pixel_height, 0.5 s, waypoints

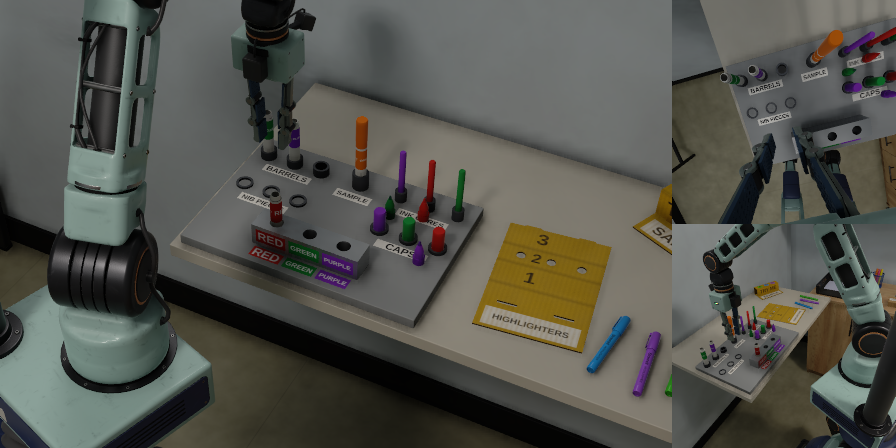R -96 1088 1409, 0 100 0, 89 0 -45, 31. Base. Camera 1270, 0 67 74, 100 0 0

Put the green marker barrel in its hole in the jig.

R266098143501500500500 B500500500
